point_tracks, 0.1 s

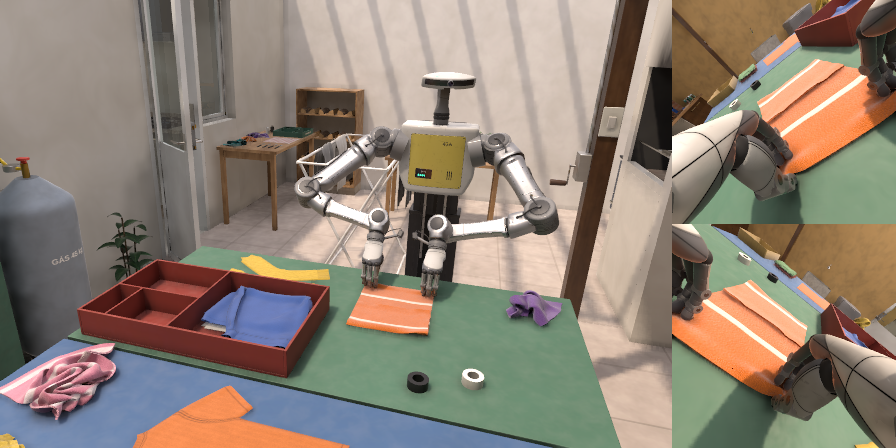R 137 211 1704, -3 96 29, -28 27 -92, 14, tips 16 34 135, 25 64 136, 6 66 135, -11 67 131. L 318 234 1654, -4 96 29, 29 -27 92, 20, tips 15 -31 134, 25 -67 135, 6 -67 135, -11 -66 131. Base. Camera 1595, 2 -94 -34
0: (374.9, 250.2, 1.669)
1: (374.0, 279.7, 1.720)
2: (372.0, 283.3, 1.688)
3: (0.016, 0.034, 0.135)
4: (0.025, 0.064, 0.136)
5: (0.006, 0.066, 0.135)
6: (-0.011, 0.067, 0.131)
10: (429.0, 257.7, 1.619)
11: (426.4, 287.5, 1.672)
12: (425.1, 292.0, 1.636)
13: (0.015, -0.031, 0.134)
14: (0.025, -0.067, 0.135)
15: (0.006, -0.067, 0.135)
16: (-0.011, -0.066, 0.131)
base: (0.000, 0.000, 0.000)

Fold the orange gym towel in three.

0: (374.8, 250.8, 1.670)
1: (373.6, 280.6, 1.716)
2: (372.2, 283.3, 1.693)
3: (0.017, 0.039, 0.135)
4: (0.025, 0.058, 0.136)
5: (0.006, 0.061, 0.135)
6: (-0.011, 0.063, 0.131)
10: (428.8, 258.5, 1.620)
11: (426.0, 288.6, 1.670)
12: (425.0, 292.3, 1.641)
13: (0.016, -0.035, 0.134)
14: (0.025, -0.062, 0.135)
15: (0.006, -0.062, 0.135)
16: (-0.011, -0.061, 0.131)
